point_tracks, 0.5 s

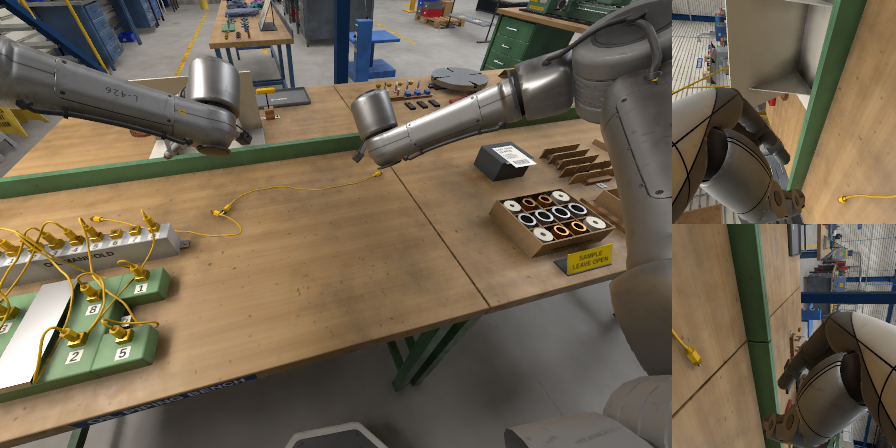R 148 -234 731, 66 19 73, -46 -67 59, 16, tips 15 28 134, 16 73 135, 7 47 80, -11 43 72. L -361 -167 583, -73 59 35, 25 70 -67, 16, tips 15 -28 134, 17 -74 135, 7 -47 80, -11 -43 71. Base. Head -9 46. Camera 536, 0 -69 -72
0: (363.3, 117.4, 0.644)
1: (392.3, 141.5, 0.721)
2: (384.9, 135.4, 0.742)
3: (0.015, 0.028, 0.134)
4: (0.016, 0.073, 0.135)
5: (0.007, 0.047, 0.080)
6: (-0.011, 0.043, 0.072)
10: (201.4, 106.8, 0.541)
11: (170.0, 151.4, 0.571)
12: (172.8, 143.2, 0.595)
13: (0.015, -0.028, 0.134)
14: (0.017, -0.074, 0.135)
15: (0.007, -0.047, 0.080)
16: (-0.011, -0.043, 0.071)
base: (0.000, 0.000, 0.000)
head: (-0.151, 0.801)

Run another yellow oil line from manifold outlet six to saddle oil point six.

0: (349.6, 140.6, 0.726)
1: (378.6, 151.7, 0.804)
2: (370.8, 146.7, 0.823)
4: (0.016, 0.072, 0.135)
10: (226.5, 112.1, 0.580)
11: (187.2, 147.1, 0.598)
12: (189.7, 139.3, 0.622)
14: (0.017, -0.073, 0.135)
